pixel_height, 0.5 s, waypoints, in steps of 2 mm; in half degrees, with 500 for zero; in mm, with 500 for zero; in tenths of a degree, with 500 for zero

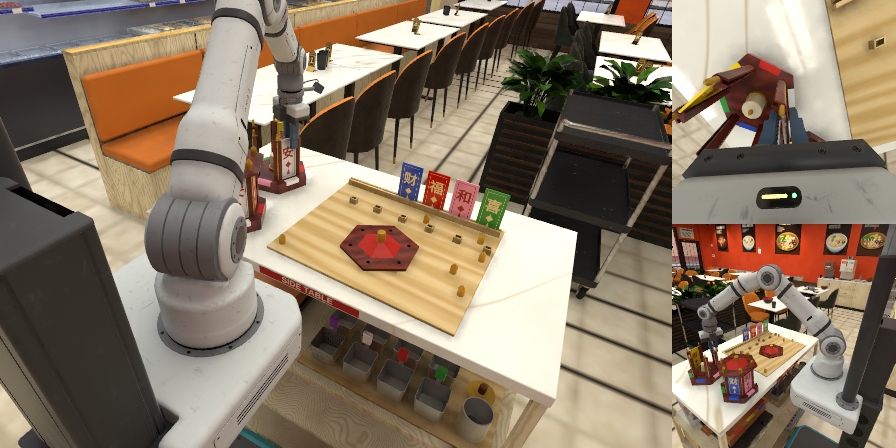R -99 488 1070, 0 100 0, 64 0 -77, 15. Base. Camera 1528, 3 58 81, 100 -6 0

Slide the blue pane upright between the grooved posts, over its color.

R301120556500477500500 B500500500
